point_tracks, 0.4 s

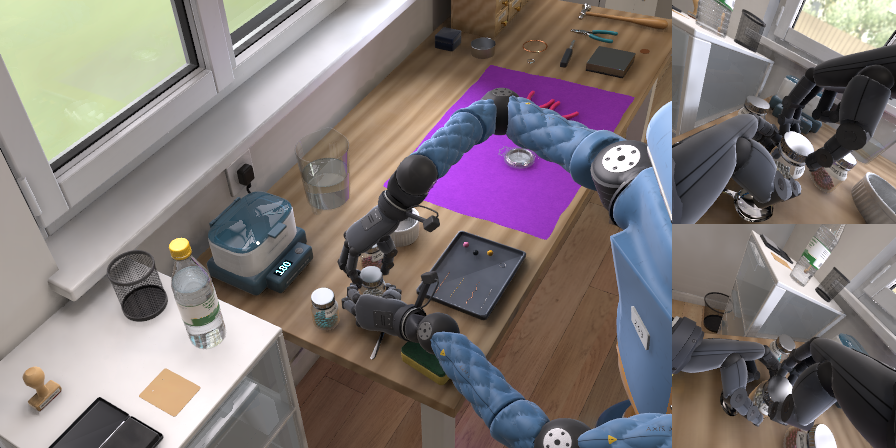R 66 92 1421, 10 74 66, -96 24 -12, 35, tips 16 19 124, 26 72 125, 6 70 124, -14 43 56. L 71 128 1454, 1 -27 96, 99 -9 -4, 42, tips 16 -17 124, 26 -74 125, 6 -76 124, -13 -42 57. Camera 1847, -10 -74 -66
0: (364.8, 224.6, 1.342)
1: (383.3, 267.8, 1.424)
2: (355.5, 274.9, 1.418)
3: (0.016, 0.019, 0.124)
4: (0.026, 0.072, 0.125)
5: (0.006, 0.070, 0.124)
6: (-0.014, 0.043, 0.056)
10: (373.7, 312.5, 1.338)
11: (387.1, 287.4, 1.452)
12: (355.6, 290.3, 1.455)
13: (0.016, -0.017, 0.124)
14: (0.026, -0.074, 0.125)
15: (0.006, -0.076, 0.124)
16: (-0.013, -0.042, 0.057)

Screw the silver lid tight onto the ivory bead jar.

0: (365.4, 225.1, 1.344)
1: (379.3, 274.9, 1.414)
2: (360.7, 268.4, 1.432)
3: (0.020, 0.045, 0.117)
4: (0.025, 0.058, 0.121)
5: (0.006, 0.059, 0.121)
6: (-0.013, 0.043, 0.056)
10: (373.7, 312.6, 1.339)
11: (383.0, 287.9, 1.453)
12: (359.1, 290.1, 1.455)
13: (0.023, -0.072, 0.097)
14: (0.024, -0.044, 0.115)
15: (0.006, -0.046, 0.112)
16: (-0.013, -0.041, 0.058)
